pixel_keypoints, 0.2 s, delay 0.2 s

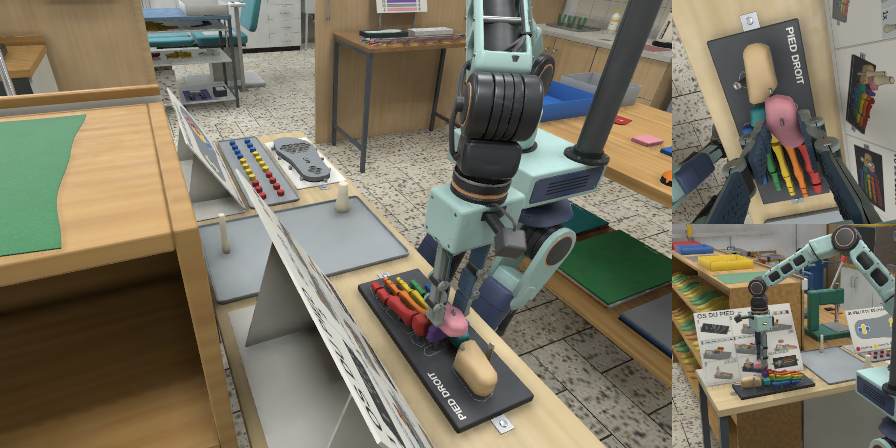R 158 113 589, -3 83 56, -90 22 -37, 33. Base. Camera 1389, 3 -83 -55

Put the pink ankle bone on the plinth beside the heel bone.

R648543478635642471623651489 B500500500
